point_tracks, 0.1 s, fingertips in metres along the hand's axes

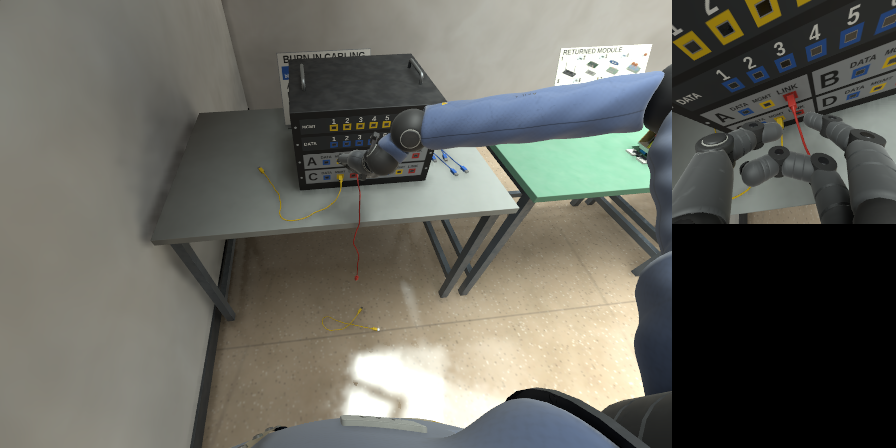R 62 -190 940, -19 -14 97, 93 31 22, 0, tips 0 -13 169, 15 35 178, -15 -25 119. Base. Head -7 49. Camera 1563, 0 -65 -76
0: (364.5, 162.6, 0.823)
1: (351.1, 164.0, 0.938)
2: (356.7, 166.2, 0.942)
3 thumb: (0.000, -0.013, 0.169)
4 index: (0.015, 0.035, 0.178)
5 middle: (-0.015, -0.025, 0.119)
base: (0.000, 0.000, 0.000)
head: (-0.126, 0.862)

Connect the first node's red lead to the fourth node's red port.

0: (366.5, 165.8, 0.796)
1: (352.6, 167.1, 0.911)
2: (358.3, 169.3, 0.915)
